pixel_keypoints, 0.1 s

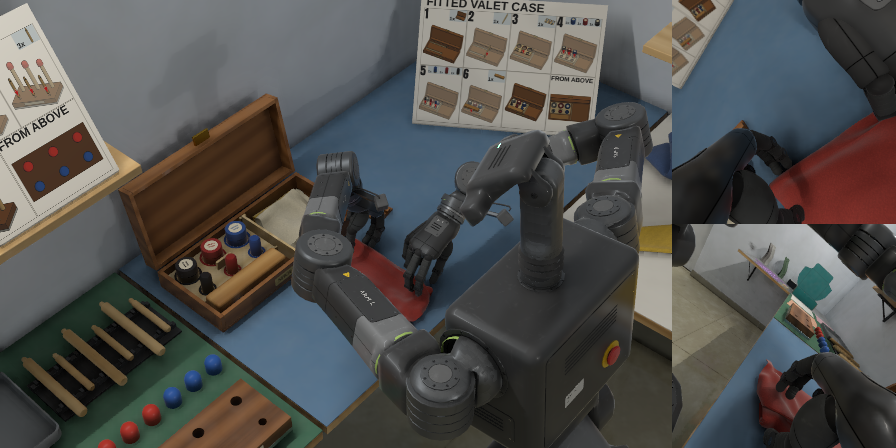R 175 116 1984, -17 85 50, -66 28 -70, 42, tips 15 18 124, 24 76 126, 6 75 125, -10 40 66, -22 39 60. L 50 42 2072, -17 85 49, -66 27 -70, 43, tips 15 -18 124, 24 -76 125, 6 -76 125, -10 -40 66, -21 -40 59. Base. Camera 1496, -5 -72 -69

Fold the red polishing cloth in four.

R600509499595579498579592500t500500500i500500500m500500500l500500500 L534452499512534498533520500t500500499i499500499m500500500r500500500l500500500 B500500500
